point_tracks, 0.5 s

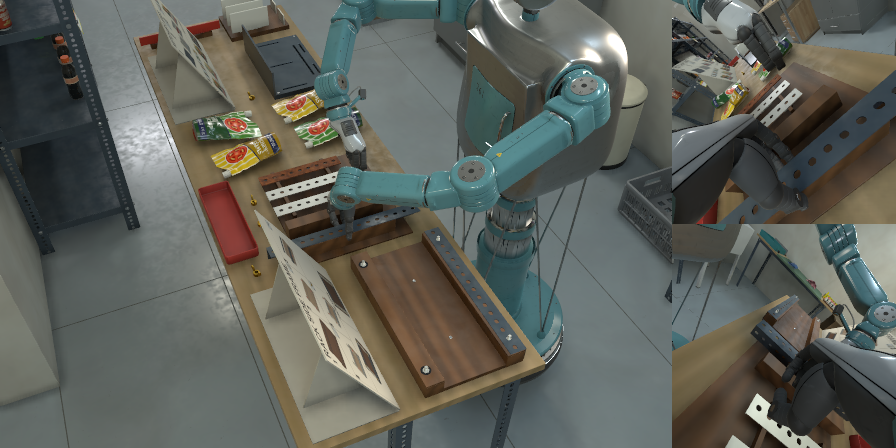R 51 -148 1903, 4 73 68, 37 62 -69, 5, tips 18 33 107, 18 62 108, 6 44 74. L 19 2 1828, 7 77 63, 38 56 -73, 32, tips 11 -5 124, 21 -52 125, 1 -52 124. Base. Camera 2178, -3 -71 -70
0: (353.2, 129.0, 1.821)
1: (352.6, 163.9, 1.911)
2: (356.3, 169.2, 1.894)
3: (0.018, 0.033, 0.107)
4: (0.018, 0.062, 0.108)
5: (0.006, 0.044, 0.074)
10: (339.2, 185.3, 1.752)
11: (346.7, 229.7, 1.808)
12: (338.5, 218.0, 1.847)
13: (0.011, -0.005, 0.124)
14: (0.021, -0.052, 0.125)
15: (0.001, -0.052, 0.124)
base: (0.000, 0.000, 0.000)

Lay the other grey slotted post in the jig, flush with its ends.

0: (353.3, 129.0, 1.821)
1: (352.7, 163.9, 1.911)
2: (356.4, 169.2, 1.894)
3: (0.018, 0.032, 0.106)
4: (0.019, 0.061, 0.108)
10: (338.9, 182.1, 1.745)
11: (345.3, 225.2, 1.806)
12: (339.5, 216.9, 1.834)
13: (0.010, -0.026, 0.124)
14: (0.020, -0.042, 0.120)
15: (0.005, -0.040, 0.116)
